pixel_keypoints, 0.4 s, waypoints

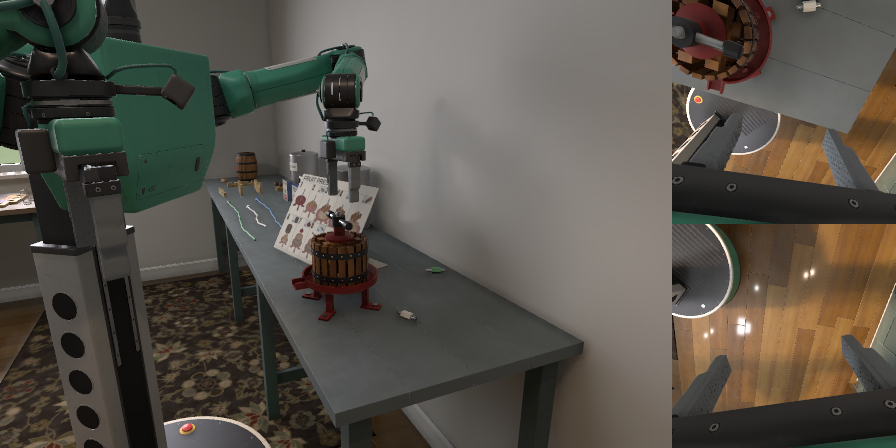R -227 23 411, 2 96 27, 64 19 -74, 110. L 15 -67 923, 2 96 26, 48 22 -85, 80. Base. Camera 512, -3 -96 -27

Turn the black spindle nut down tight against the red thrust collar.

R241342500 L507374486521465485497454487 B500500500
